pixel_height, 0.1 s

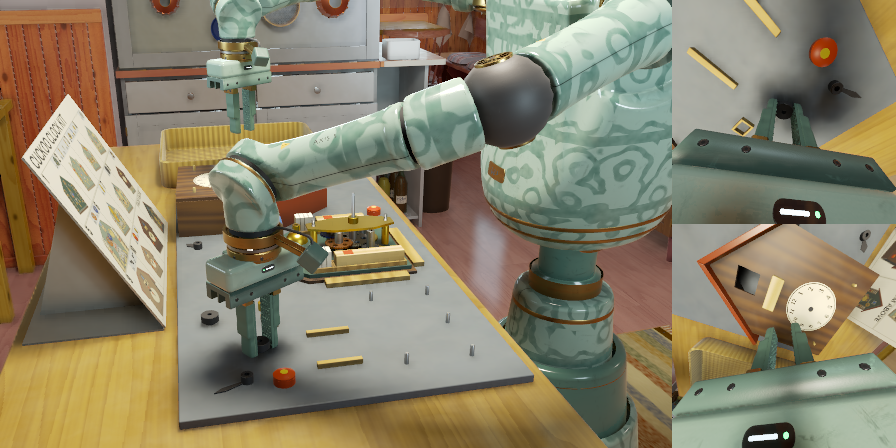R -173 301 1268, 0 100 0, -69 0 -73, 21. L -96 451 758, 1 100 0, -72 1 -70, 21. Base. Camera 475, 0 36 93, 100 1 0

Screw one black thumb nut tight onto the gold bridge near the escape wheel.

R241124175 L258315057500497500480 B500500500
